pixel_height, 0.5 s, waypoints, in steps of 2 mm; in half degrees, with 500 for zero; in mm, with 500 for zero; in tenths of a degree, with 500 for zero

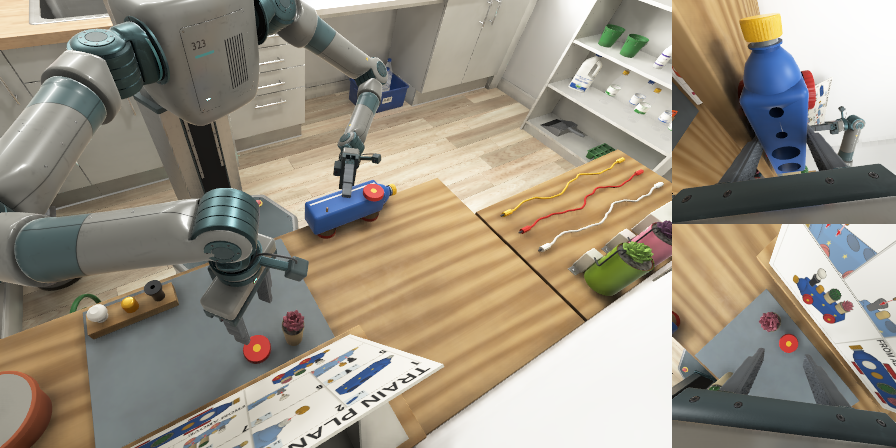R -105 573 252, 0 100 1, -34 1 -94, 72. L 73 678 633, -9 0 -100, 1 -100 -1, 69. Base. Camera 1506, 5 77 63, 100 -7 0

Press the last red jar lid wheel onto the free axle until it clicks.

R255343415499522501500 L344203414500500500490 B500500500
